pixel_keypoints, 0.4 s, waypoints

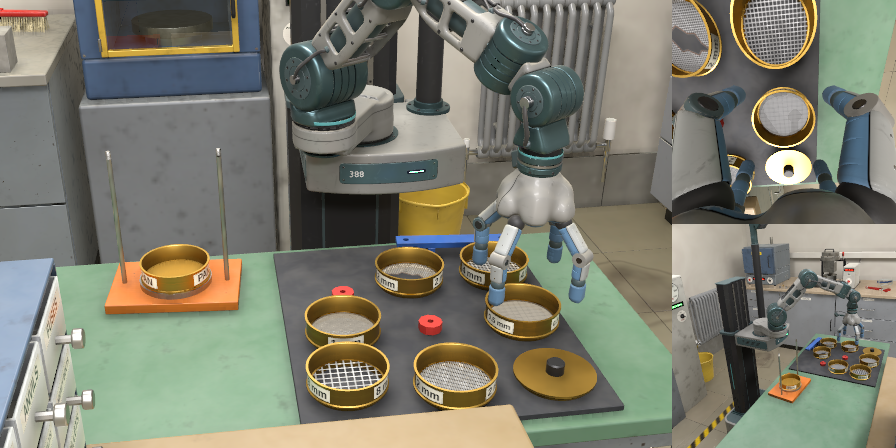R 271 69 1231, 0 89 45, 74 30 -60, 135, tips 0 -77 158, 77 0 158, 0 77 158, -77 0 158. Base. Camera 707, 0 -89 -45

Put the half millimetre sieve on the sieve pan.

R695469505641556505738612503t500500500i500500500m500500500r500500500 B500500500
